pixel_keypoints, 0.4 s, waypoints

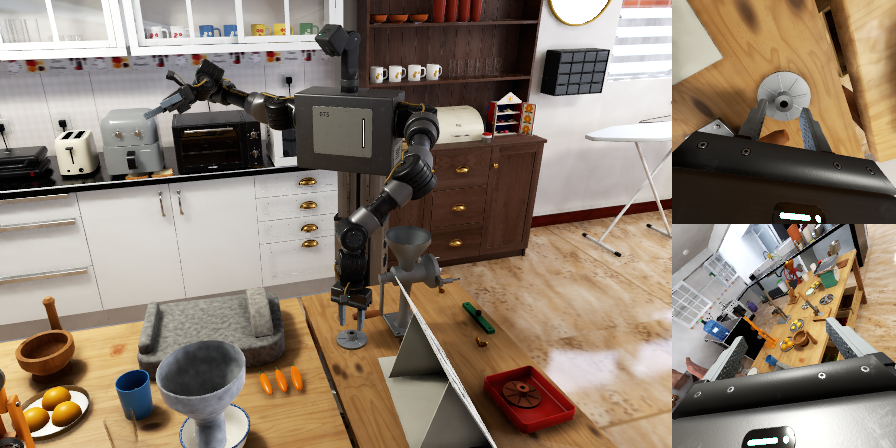R -581 -368 1612, -54 53 -65, -70 15 70, 110. L 45 291 1463, 1 91 41, -89 -18 43, 46. Base. Camera 926, -1 -91 -41

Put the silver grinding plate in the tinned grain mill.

R348309500 L514613513505659512523669512 B500500500
